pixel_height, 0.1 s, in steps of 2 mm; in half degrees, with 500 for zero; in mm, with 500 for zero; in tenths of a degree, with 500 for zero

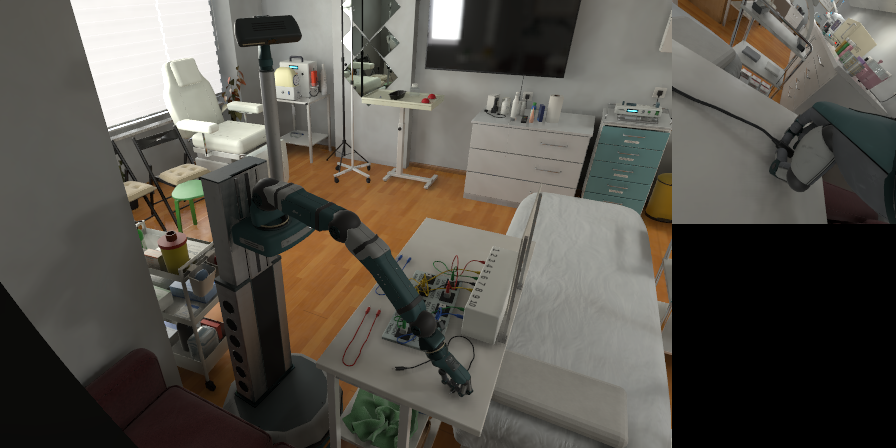R 320 1061 862, 3 100 3, 71 0 -71, 1, tips 18 34 106, 19 57 107, 6 43 69. Base. Camera 1915, -1 49 87, 100 3 0

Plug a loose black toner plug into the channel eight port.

R452395427500503500499t500505499i500495498m500500497 B500500500
